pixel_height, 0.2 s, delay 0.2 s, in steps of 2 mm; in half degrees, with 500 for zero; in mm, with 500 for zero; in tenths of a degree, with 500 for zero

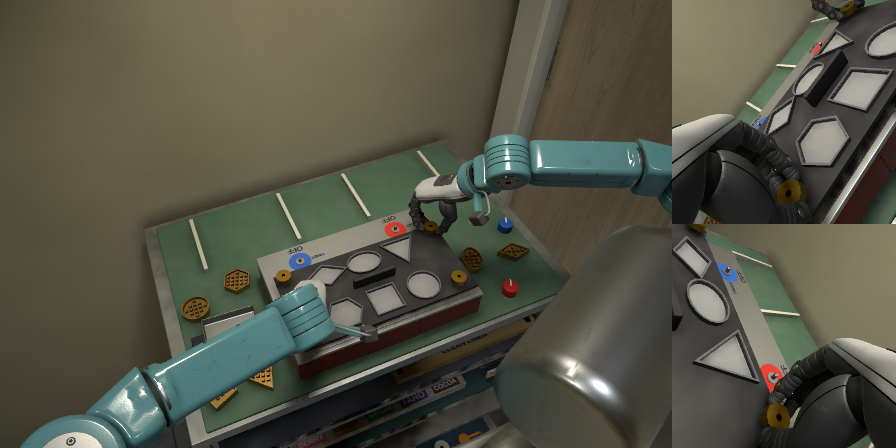R 155 747 684, 1 100 1, -82 1 58, 17, tips 15 31 124, 24 63 125, 6 63 125. L -56 747 464, 0 100 0, 10 0 -99, 18, tips 17 -30 124, 24 -63 125, 6 -63 125. Base. Camera 1683, -2 73 68, 100 3 0

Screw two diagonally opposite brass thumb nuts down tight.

R430225469501580502485t503519494i498489497m499492496 L315328468500578500485t501480493i498509497m500510496 B500500500
